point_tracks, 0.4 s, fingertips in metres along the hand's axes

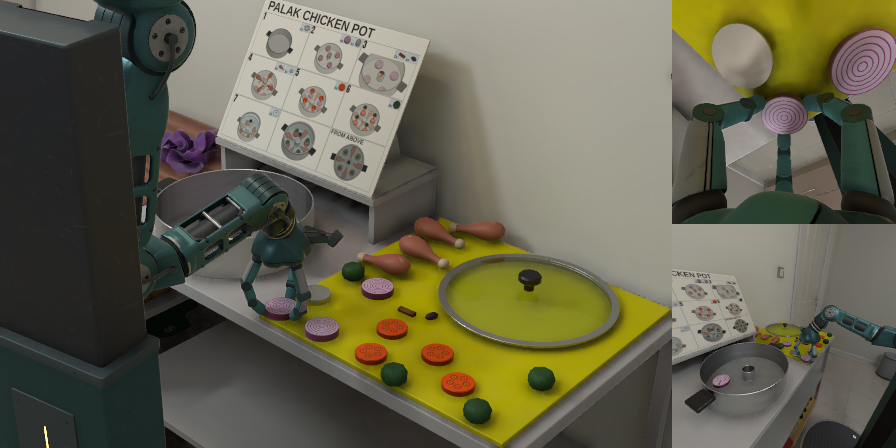R -91 137 1820, -1 89 46, -36 43 -83, 52, tips 0 -33 152, 29 17 152, -31 18 152. Base. Camera 978, 1 -89 -46
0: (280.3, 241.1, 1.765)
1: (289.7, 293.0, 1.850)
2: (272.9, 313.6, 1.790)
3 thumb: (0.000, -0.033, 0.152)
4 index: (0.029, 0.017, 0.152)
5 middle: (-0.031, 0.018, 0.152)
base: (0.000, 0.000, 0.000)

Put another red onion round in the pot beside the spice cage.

0: (279.9, 233.4, 1.759)
1: (287.4, 287.9, 1.838)
2: (274.4, 303.9, 1.791)
3 thumb: (0.000, -0.028, 0.151)
4 index: (0.021, 0.012, 0.150)
5 middle: (-0.021, 0.012, 0.150)
